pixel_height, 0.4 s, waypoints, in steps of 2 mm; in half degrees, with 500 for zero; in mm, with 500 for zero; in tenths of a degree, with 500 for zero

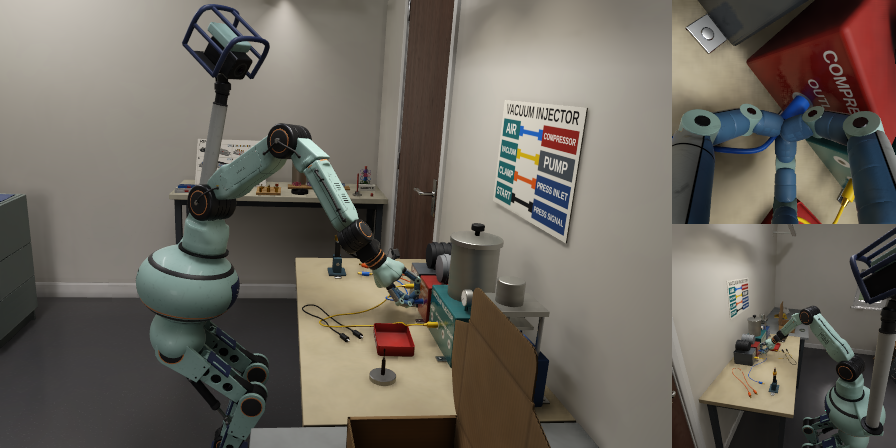R 242 588 1425, 69 73 1, 39 -35 -85, 0, tips 0 -9 134, 4 3 130, -8 6 134. Base. Camera 1439, 1 25 97, 100 -4 0

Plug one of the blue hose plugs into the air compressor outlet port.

R412300426501501500500t500506492i495497492m510493487 B500500500
